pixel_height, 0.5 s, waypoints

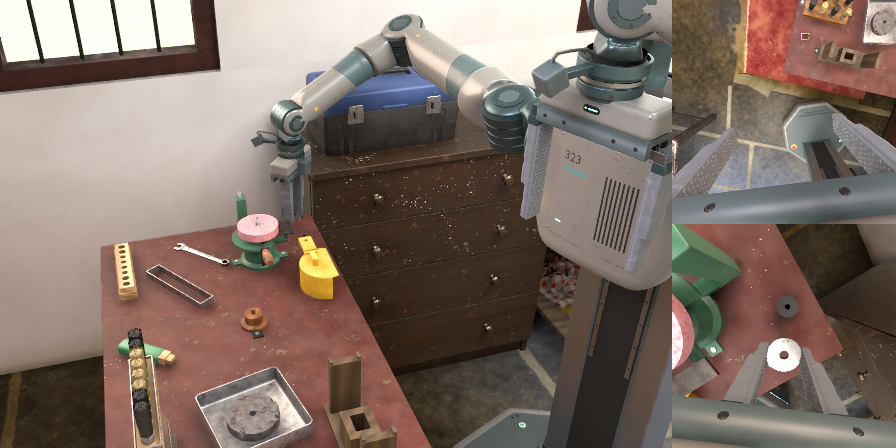R -116 918 1543, 0 100 0, 40 0 92, 42. L 269 426 672, 0 100 0, -61 0 79, 128. Base. Camera 972, -1 52 85, 100 1 0

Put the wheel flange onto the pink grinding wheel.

R265194161500500500490 L580230546500500500500 B500500500
